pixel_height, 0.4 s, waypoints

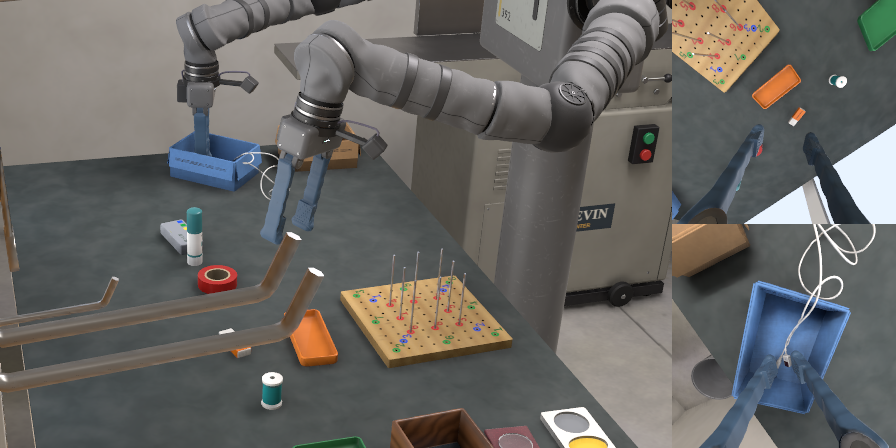R -215 865 1983, 0 100 -1, 3 -1 -100, 22. L -31 714 1413, -20 98 -4, -53 -14 -83, 62. Camera 899, 2 45 89, 100 -5 0

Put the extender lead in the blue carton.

R206119113501500500503
